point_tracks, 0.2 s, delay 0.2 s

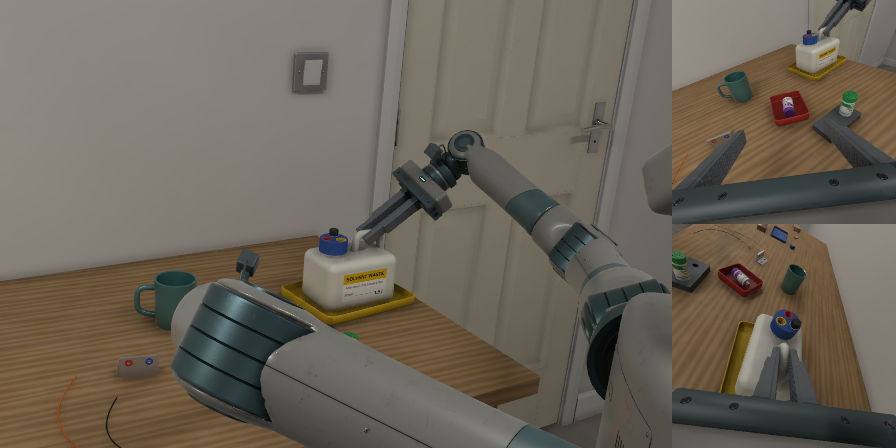R 61 20 1725, -78 62 -4, -49 -57 66, 15. L -139 171 1300, -4 22 98, 100 7 2, 128. Camera 1517, 7 -94 -33
0: (413.0, 195.1, 1.730)
1: (370.3, 238.1, 1.714)
2: (361.3, 228.0, 1.737)
10: (235.7, 330.3, 1.183)
11: (291.3, 341.5, 1.302)
12: (191.9, 334.6, 1.299)

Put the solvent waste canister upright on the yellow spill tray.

0: (413.0, 195.2, 1.730)
1: (368.4, 236.1, 1.719)
2: (363.2, 230.2, 1.732)
10: (220.7, 326.7, 1.120)
11: (281.0, 351.4, 1.232)
12: (176.3, 342.7, 1.232)
